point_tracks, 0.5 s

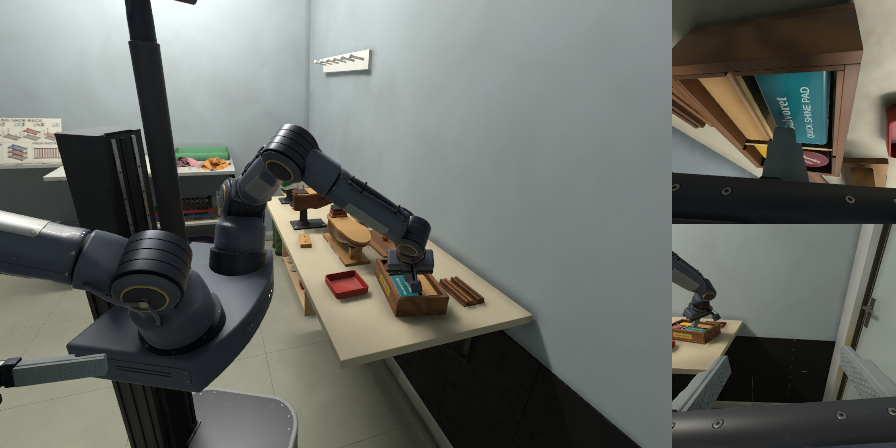R -232 160 284, 95 -1 32, 32 22 -92, 110. L 199 146 902, 15 54 83, -99 2 16, 0. Base. Camera 1358, 5 -92 -38
0: (-128.4, 439.4, 0.245)
1: (93.4, 362.1, 0.344)
2: (24.3, 479.4, 0.224)
10: (409.3, 256.2, 0.803)
11: (403.8, 276.2, 0.904)
12: (411.2, 276.2, 0.901)
base: (0.000, 0.000, 0.000)

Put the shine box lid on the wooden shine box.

0: (-128.4, 439.1, 0.245)
1: (93.3, 362.0, 0.344)
2: (24.2, 479.0, 0.224)
10: (410.3, 250.7, 0.797)
11: (404.7, 271.4, 0.898)
12: (412.2, 271.5, 0.895)
